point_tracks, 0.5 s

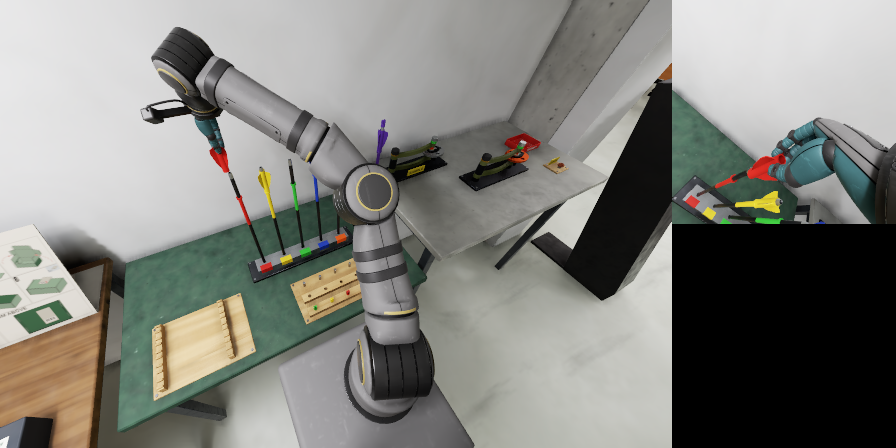R -258 -169 555, 0 65 76, -38 -70 61, 5, tips 13 30 104, 21 49 105, 4 46 105. Base. Camera 824, 0 -65 -76
0: (193.2, 87.2, 0.464)
1: (217.1, 148.4, 0.547)
2: (216.0, 142.5, 0.562)
3: (0.013, 0.030, 0.104)
4: (0.021, 0.049, 0.105)
5: (0.004, 0.046, 0.105)
base: (0.000, 0.000, 0.000)

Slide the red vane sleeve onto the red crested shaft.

0: (194.1, 86.8, 0.472)
1: (217.1, 146.4, 0.557)
2: (216.3, 141.7, 0.569)
3: (0.013, 0.038, 0.101)
4: (0.019, 0.044, 0.103)
5: (0.005, 0.042, 0.103)
